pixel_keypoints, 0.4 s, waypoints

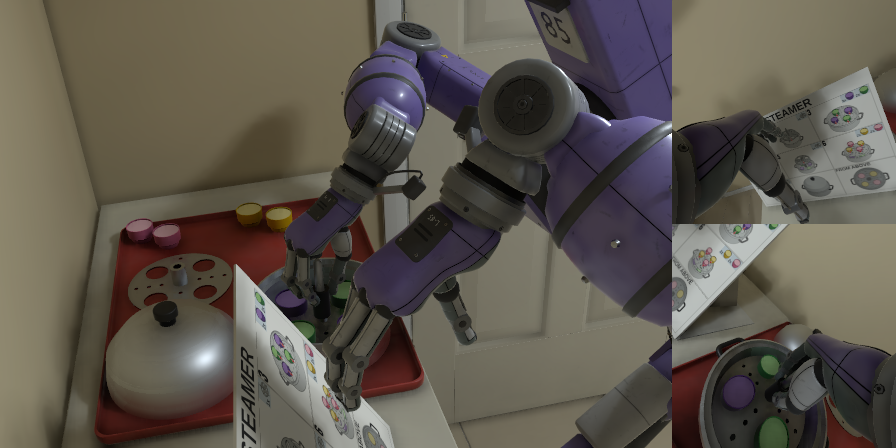R -21 90 1038, 2 87 50, -88 25 -41, 16, tips 15 31 124, 24 61 125, 7 62 125, -10 42 56. L 56 108 629, 7 86 51, 91 -26 31, 96, tips 15 12 123, 21 -106 124, 4 -106 125, -13 -107 122. Base. Camera 693, -7 -86 -51

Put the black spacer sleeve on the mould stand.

R482490505491600502477607508t501511497i499494498m500494498r500500500 L562508500i500499499 B500500500
